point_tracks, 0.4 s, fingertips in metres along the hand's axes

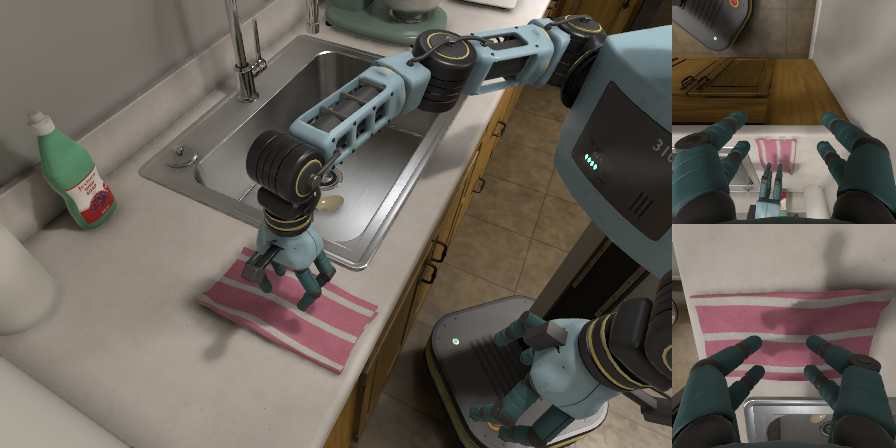R -66 91 644, -5 71 71, -88 -36 30, 45, tips 19 -30 131, 19 31 131, -19 31 131, -19 -30 131. L 187 174 477, -30 48 83, -48 67 -56, 77, tips 18 46 132, 19 -46 131, -19 -47 131, -19 46 131. Camera 775, 0 -64 -77
0: (287.8, 227.8, 0.559)
1: (309.3, 293.3, 0.634)
2: (271.9, 275.7, 0.654)
3 thumb: (0.019, -0.030, 0.131)
4 index: (0.019, 0.031, 0.131)
5 middle: (-0.019, 0.031, 0.131)
6 ring: (-0.019, -0.030, 0.131)
10: (592.3, 358.0, 0.378)
11: (493.9, 423.1, 0.450)
12: (516.7, 345.4, 0.504)
13 thumb: (0.018, 0.046, 0.132)
14 index: (0.019, -0.046, 0.131)
15 middle: (-0.019, -0.047, 0.131)
16 ring: (-0.019, 0.046, 0.131)

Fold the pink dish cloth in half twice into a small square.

0: (288.5, 244.7, 0.586)
1: (309.5, 305.1, 0.662)
2: (273.7, 287.9, 0.681)
6 ring: (-0.019, -0.031, 0.131)
10: (592.0, 358.7, 0.377)
11: (493.6, 423.9, 0.449)
12: (516.5, 345.6, 0.504)
13 thumb: (0.018, 0.047, 0.132)
15 middle: (-0.019, -0.047, 0.132)
16 ring: (-0.019, 0.047, 0.132)
